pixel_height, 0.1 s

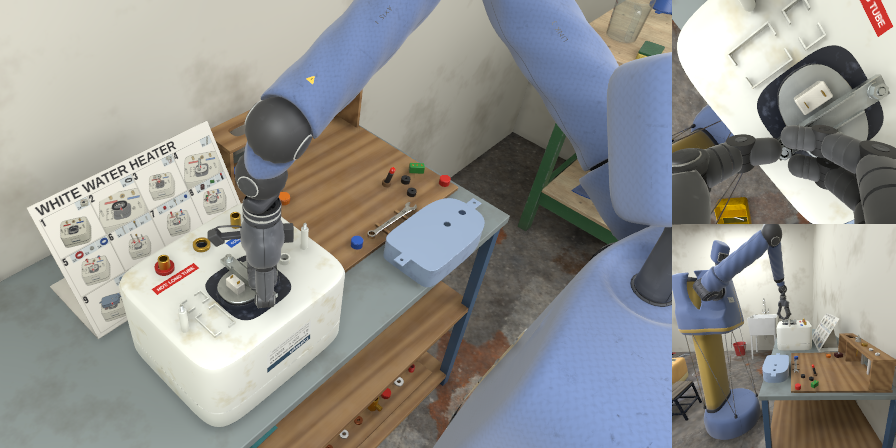R -70 873 721, 0 100 0, -14 0 99, 2, tips 0 -14 159, 15 6 158, -15 15 161. Base. Camera 1113, 5 70 71, 100 -7 0

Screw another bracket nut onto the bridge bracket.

R263287240500550500498t500507496i500500500m500493497 B500500500
